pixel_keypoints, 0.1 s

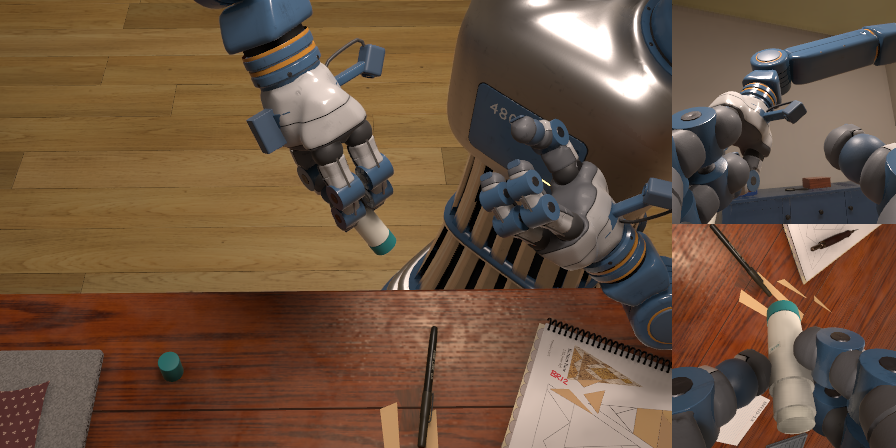R 10 -26 629, 41 83 38, 48 16 -86, 10, tips 0 -17 116, 16 14 117, -17 17 118. L 165 -56 632, -72 -61 -34, 36 -74 57, 41, tips 0 33 116, 15 -31 117, -15 -31 117. Camera 1501, 0 -61 -79

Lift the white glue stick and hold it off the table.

R468198493542379470551378481t500505498i497496498m504493497 L763526500692368502677444498t500500501i500499501m500499501
